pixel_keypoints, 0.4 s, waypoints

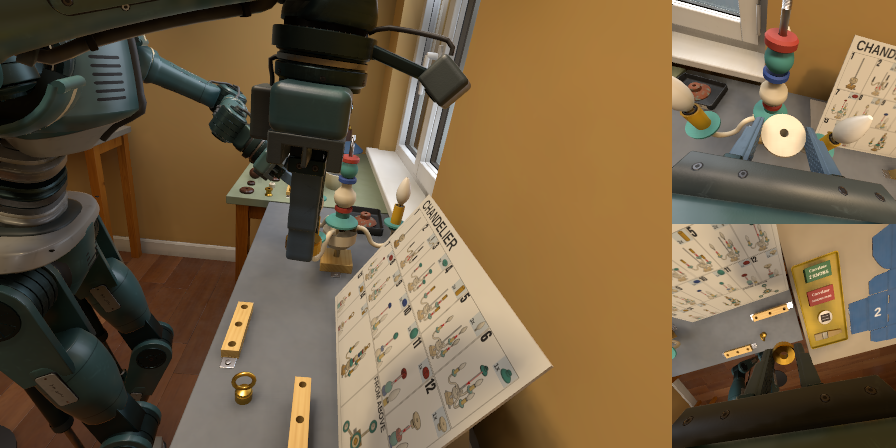R -27 9 302, -13 90 42, -6 42 -91, 29. L -65 -85 805, 76 58 29, 1 43 -90, 55. Base. Camera 483, 12 -90 -42

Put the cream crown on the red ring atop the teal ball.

R484287500469506458466522545 L437285431482349437483341431 B500500500
